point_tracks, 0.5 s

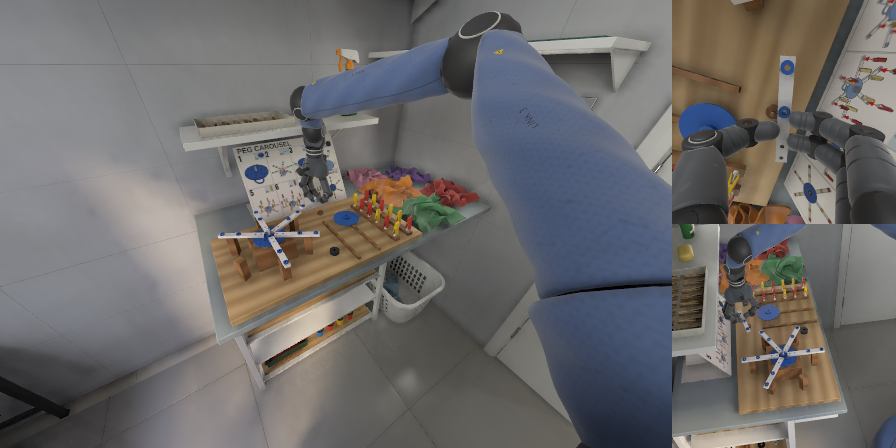R -76 -97 887, -1 80 60, -72 -43 55, 9, tips 0 -17 159, 15 14 160, -15 14 160. Base. Head -10 35. Camera 515, 0 -82 -58
0: (314.7, 170.0, 0.814)
1: (318.4, 199.9, 0.879)
2: (313.5, 197.2, 0.895)
3: (0.000, -0.017, 0.159)
4: (0.015, 0.014, 0.160)
5: (-0.015, 0.014, 0.160)
base: (0.000, 0.000, 0.000)
head: (-0.171, 0.610)

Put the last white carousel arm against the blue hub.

0: (293.3, 163.7, 0.694)
1: (298.9, 198.4, 0.761)
2: (294.8, 196.5, 0.771)
3: (0.000, -0.012, 0.156)
4: (0.015, 0.011, 0.158)
5: (-0.015, 0.011, 0.158)
head: (-0.169, 0.611)
